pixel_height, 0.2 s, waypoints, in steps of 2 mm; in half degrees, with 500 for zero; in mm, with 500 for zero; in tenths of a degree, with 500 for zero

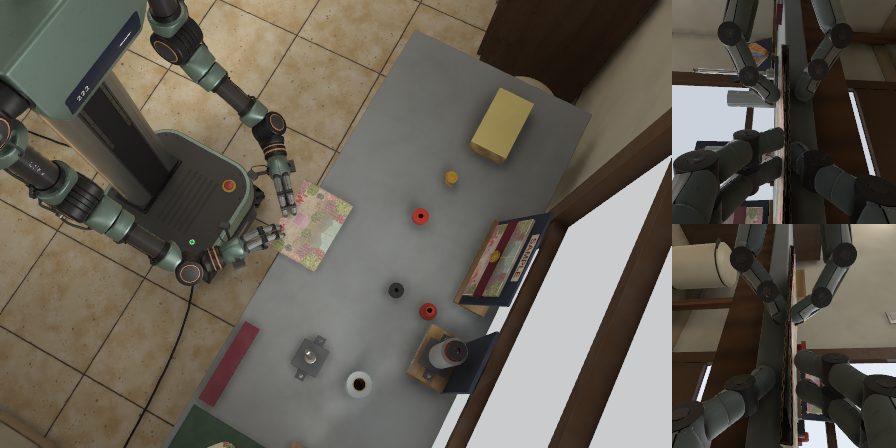R -138 1427 393, 92 8 39, 7 -100 3, 13, tips 0 -15 145, 12 15 146, -12 16 146. L -110 1422 453, 25 7 -97, -2 100 6, 0, tips 0 9 144, 12 -6 145, -12 -6 145. Base. Camera 2189, 1 96 28, 100 -1 0

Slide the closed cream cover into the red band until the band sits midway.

R277233381500500500502t500498501i500501500m500501501 L288210383500500500500t500475485i500518491m500518490 B500500500
